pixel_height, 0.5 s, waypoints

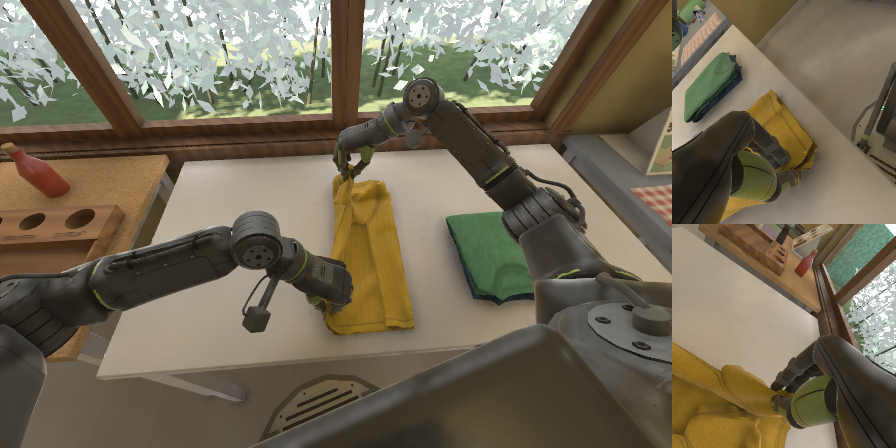R 29 429 484, -17 99 -2, -98 -17 8, 0, tips 15 38 124, 21 52 126, 3 51 125, -13 47 122, -28 49 109. L -14 508 189, -4 100 -1, -100 -4 7, 0, tips 15 -37 125, 19 -53 126, 4 -52 126, -13 -47 122, -28 -49 109. Base. Head -20 52. Camera 546, 0 79 61, 100 0 0

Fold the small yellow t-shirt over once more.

R360179095498508504500t503520492i499488495m501494497r500501500l500500500 L330308036499509500500t502476491i500516494m501507497r500500500l500499500 B500500500
